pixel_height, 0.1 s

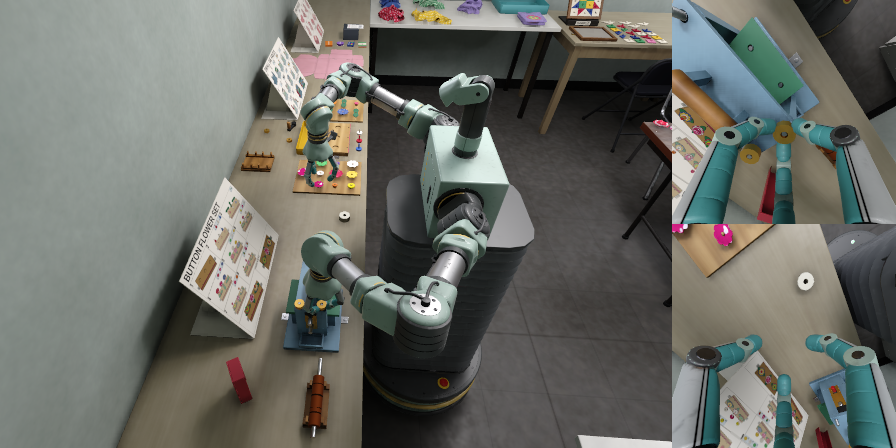R -57 820 1060, 0 100 2, 44 2 -90, 57, tips 0 -37 147, 31 18 147, -32 19 147. L -37 891 603, -4 100 9, 97 5 -23, 21, tips 0 18 146, 15 -10 147, -16 -9 146. Base. Camera 1056, 0 70 71, 100 0 0

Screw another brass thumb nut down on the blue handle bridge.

R318176235500500500501i500500500m500500500 L321303165502501501485t500498499i498503499m503501499 B500500500
